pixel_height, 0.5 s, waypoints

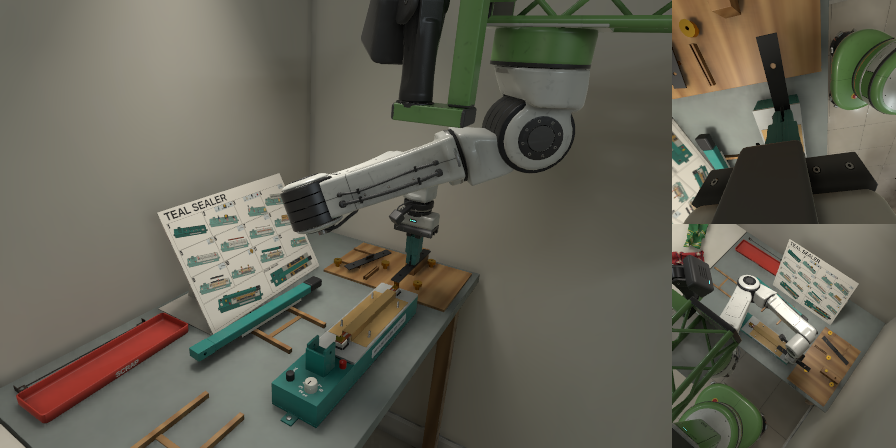R 206 478 977, 0 100 0, 85 0 -53, 3. Base. Camera 617, 1 37 93, 100 -3 0

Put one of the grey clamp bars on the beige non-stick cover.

R362279133500500500497 B500500500
